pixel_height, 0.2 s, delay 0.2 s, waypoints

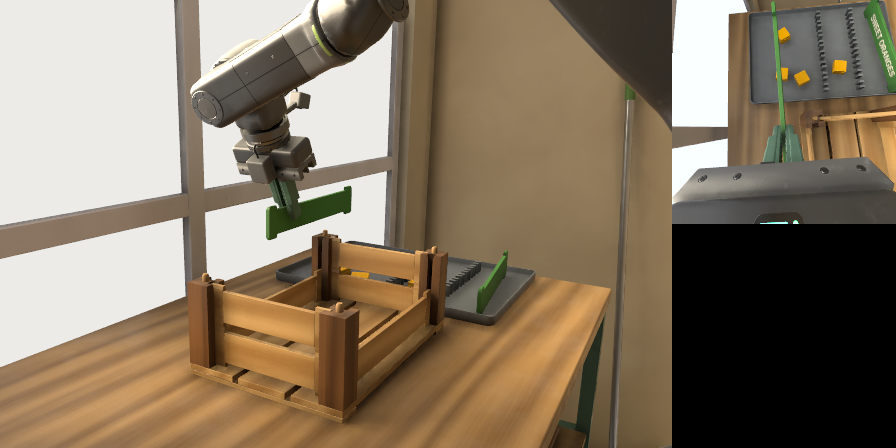R -68 177 894, 22 90 39, 87 0 -50, 5. Base. Camera 331, 0 22 98, 100 -2 0

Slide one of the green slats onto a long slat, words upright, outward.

R265209172499500499495 B500500500
